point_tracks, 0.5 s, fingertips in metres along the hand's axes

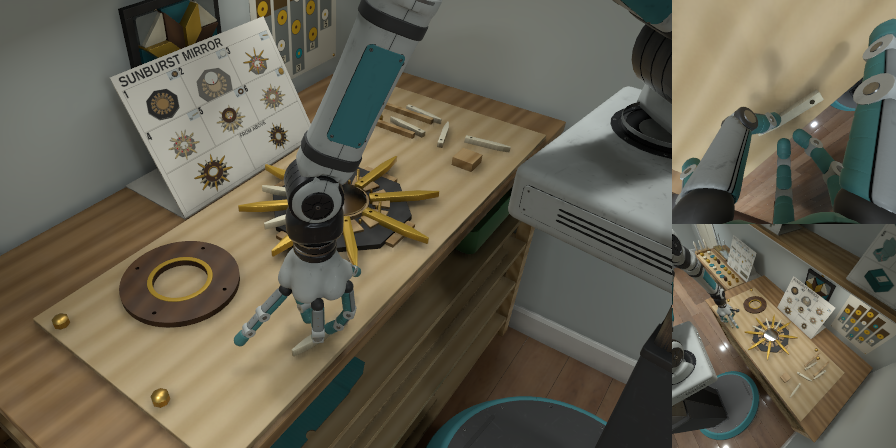R -30 152 915, 0 78 62, 65 47 -59, 23, tips 0 -20 147, 113 -37 129, 12 16 147, -12 16 147, -113 -37 129. Base. Camera 743, 1 -78 -62
0: (314.4, 264.3, 0.840)
1: (306.9, 314.2, 0.928)
2: (324.7, 330.4, 0.902)
3 thumb: (0.000, -0.020, 0.147)
4 index: (0.113, -0.037, 0.129)
5 middle: (0.012, 0.016, 0.147)
6 ring: (-0.012, 0.016, 0.147)
7 little: (-0.113, -0.037, 0.129)
base: (0.000, 0.000, 0.000)

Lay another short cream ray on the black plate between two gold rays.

0: (314.6, 272.8, 0.853)
1: (307.2, 321.3, 0.941)
2: (324.8, 337.7, 0.914)
5 middle: (0.011, 0.016, 0.147)
